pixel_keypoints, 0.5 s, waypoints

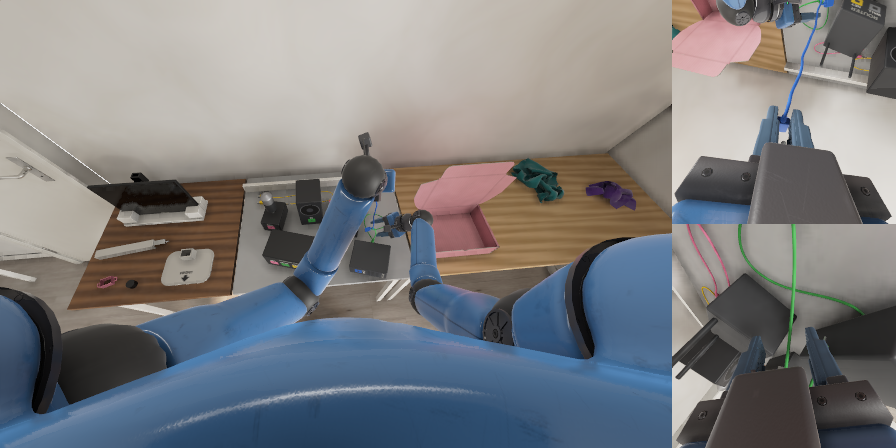R 180 17 986, -58 14 80, 39 91 12, 51. L 118 -109 611, 31 -11 94, -95 -4 31, 16. Base. Camera 973, 0 -49 -87

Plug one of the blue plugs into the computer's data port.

R558500515534494514539516514 L535435500538439496545439504 B500500500
